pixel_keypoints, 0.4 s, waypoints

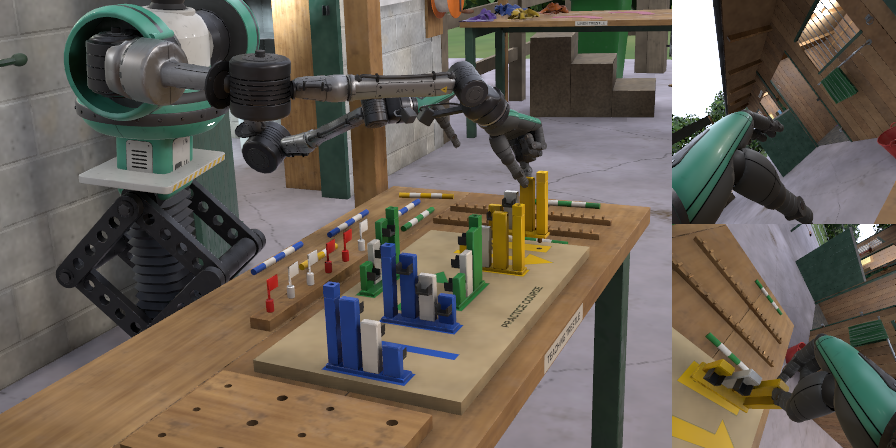R 327 -79 1547, 40 91 14, 51 -34 79, 0, tips 15 37 123, 16 58 124, 7 45 63, -10 42 56, -22 41 51. L 291 -224 1928, 76 50 42, -56 83 3, 96, tips 15 12 123, 21 -106 124, 4 -106 125, -13 -107 122, -28 -104 102. Base. Camera 1345, -6 -95 -30

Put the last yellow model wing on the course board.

R661342498684440500688435500t503526488i505475488m500499501r500500500l500500500 L593297500i500500500m500500500 B500500500
